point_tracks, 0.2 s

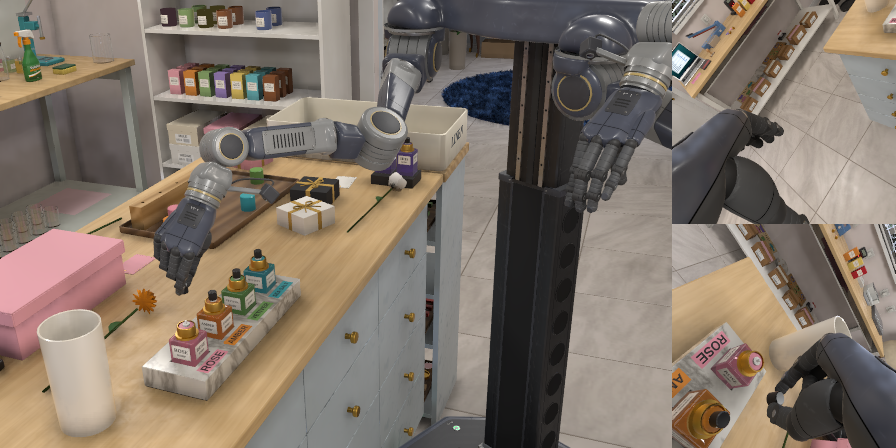R -253 99 1247, -25 86 45, -24 39 -89, 3, tips 15 34 124, 16 59 126, 7 45 65, -10 42 57, -21 42 52. L 363 -50 1040, 3 91 41, 75 -29 59, 96, tips 15 12 123, 21 -106 124, 4 -106 125, -13 -107 122, -28 -104 102. Base. Camera 737, -3 -91 -40
0: (194.5, 220.8, 1.193)
1: (185.2, 279.8, 1.257)
2: (179.3, 286.2, 1.236)
3: (0.015, 0.034, 0.124)
4: (0.016, 0.059, 0.126)
5: (0.007, 0.045, 0.065)
6: (-0.010, 0.042, 0.057)
7: (-0.021, 0.042, 0.052)
10: (607.5, 102.1, 0.991)
11: (619.7, 176.4, 1.074)
12: (573.8, 198.4, 1.006)
13: (0.015, 0.012, 0.123)
14: (0.021, -0.106, 0.124)
15: (0.004, -0.106, 0.125)
16: (-0.013, -0.107, 0.122)
17: (-0.028, -0.104, 0.102)
base: (0.000, 0.000, 0.000)

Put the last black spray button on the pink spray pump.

0: (194.8, 237.3, 1.159)
1: (184.7, 297.9, 1.221)
2: (179.4, 303.8, 1.203)
3: (0.016, 0.042, 0.122)
4: (0.017, 0.051, 0.124)
6: (-0.011, 0.043, 0.057)
7: (-0.021, 0.041, 0.052)
10: (607.3, 102.1, 0.991)
11: (619.5, 176.3, 1.075)
12: (573.6, 198.3, 1.006)
